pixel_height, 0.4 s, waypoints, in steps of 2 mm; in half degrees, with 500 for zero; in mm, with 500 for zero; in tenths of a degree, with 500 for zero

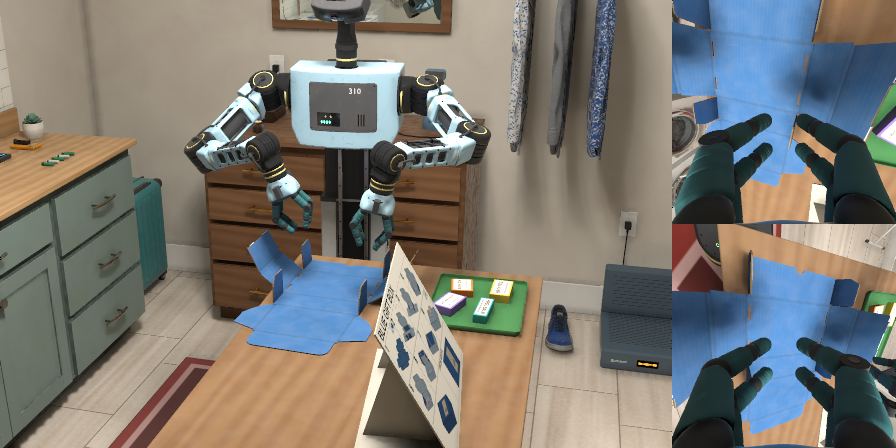R -105 820 2138, 40 91 -7, 90 -40 -17, 25, tips 19 -21 131, 19 21 131, -19 21 131, -19 -21 131. L 73 821 2022, -21 98 4, 96 21 -18, 24, tips 18 20 131, 19 -20 131, -19 -21 131, -19 21 131. Base. Camera 1842, 0 36 93, 100 1 0

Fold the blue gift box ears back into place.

R298223511i500501500m500500500r500500500 L368239511500500500501i500500500m500501500r500500500 B521575431
